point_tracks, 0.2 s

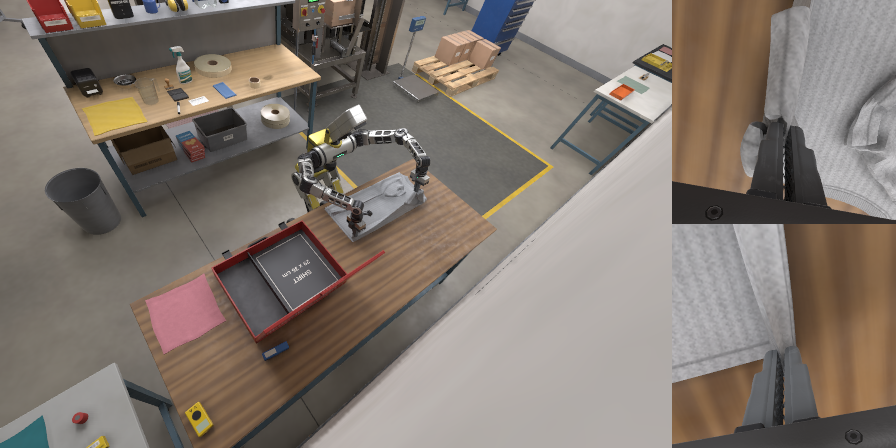R 110 58 1792, -2 70 72, 63 57 -54, 4. L 500 -214 1932, -2 69 73, -62 -58 53, 4. Base. Camera 1512, 13 -59 -80
0: (355.4, 218.3, 1.706)
1: (352.7, 231.8, 1.798)
2: (355.4, 234.2, 1.786)
10: (419.5, 173.1, 1.844)
11: (413.8, 187.6, 1.938)
12: (416.7, 189.6, 1.925)
base: (0.000, 0.000, 0.000)

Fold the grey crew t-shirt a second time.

0: (353.6, 216.8, 1.713)
1: (352.0, 231.3, 1.801)
2: (354.3, 233.1, 1.789)
10: (415.7, 170.5, 1.862)
11: (410.8, 185.6, 1.952)
12: (413.9, 187.5, 1.937)
